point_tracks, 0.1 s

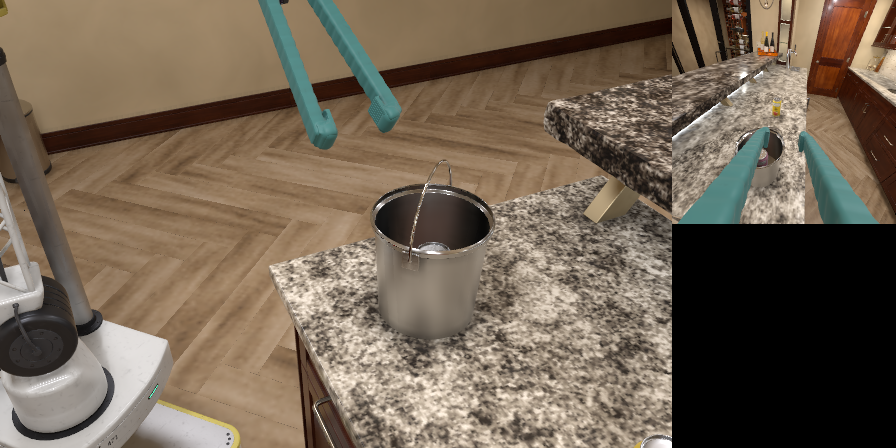R 27 -148 897, 41 87 -26, -88 30 -37, 77. Camera 726, -3 -82 -58
0: (320.6, 54.4, 0.928)
1: (382.3, 112.9, 0.915)
2: (324.4, 128.8, 0.879)

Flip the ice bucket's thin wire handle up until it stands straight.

0: (308.1, 24.7, 0.932)
1: (368.9, 83.0, 0.919)
2: (310.4, 97.1, 0.883)
